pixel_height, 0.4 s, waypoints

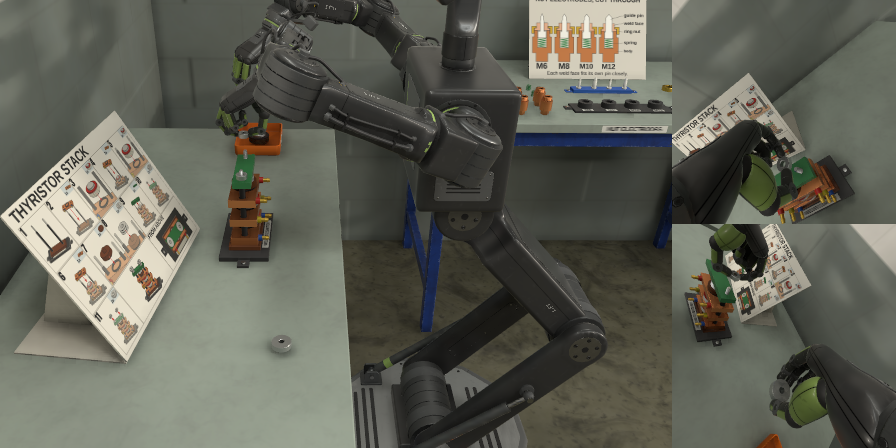R -175 530 1495, -5 100 5, -79 -1 -61, 25, tips 15 25 125, 21 66 126, 4 65 126, -12 59 122, -27 61 110. L -176 544 1249, 2 100 1, 100 -2 4, 8, tips 18 -30 107, 18 -62 108, 6 -45 63, -10 -43 56, -22 -42 51. Base. Camera 755, 1 51 86, 100 -2 0

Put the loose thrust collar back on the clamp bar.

R255089225500501500484t503528491i499479492m501493497r500501500l499501500 L243139207501500500492t499498498i501506497m500501501r500500500l500500500 B500500500
